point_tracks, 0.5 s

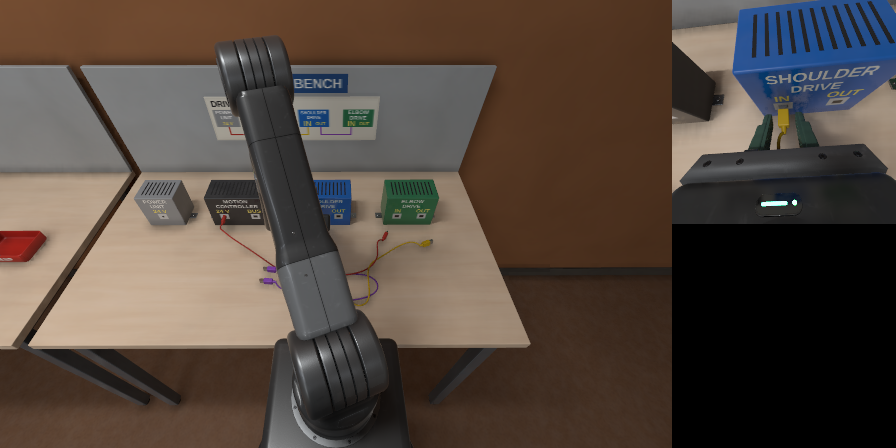R -72 -9 983, 0 -5 100, 100 0 0, 32. Base. Head 0 48. Camera 777, 0 -67 -74
0: (309.0, 221.8, 0.863)
1: (304.1, 220.1, 0.983)
2: (320.4, 220.2, 0.982)
base: (0.000, 0.000, 0.000)
head: (0.000, 0.837)

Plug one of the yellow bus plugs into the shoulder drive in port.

0: (309.4, 221.6, 0.862)
1: (304.6, 220.1, 0.982)
2: (320.9, 220.0, 0.982)
